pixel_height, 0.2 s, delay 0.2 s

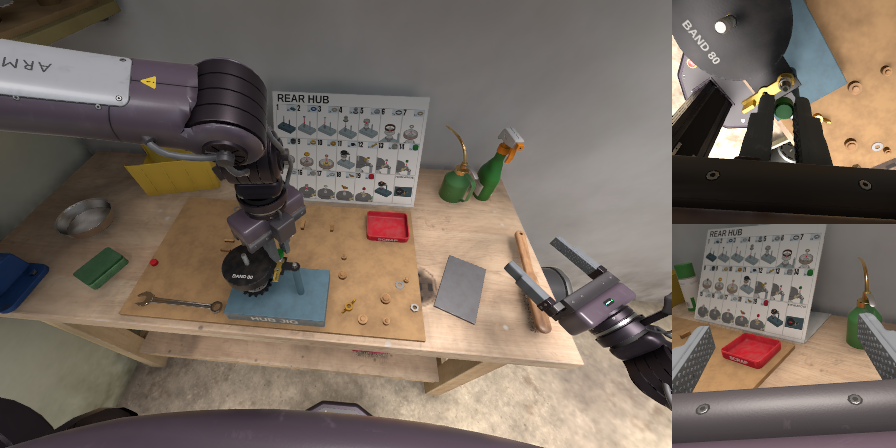R 358 409 258, -44 0 90, 90 0 44, 110. L -104 411 273, 0 100 0, 68 0 74, 14. Base. Camera 623, 0 78 63, 100 0 0

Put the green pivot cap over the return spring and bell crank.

R537256214 L276249206500500500496 B500500500
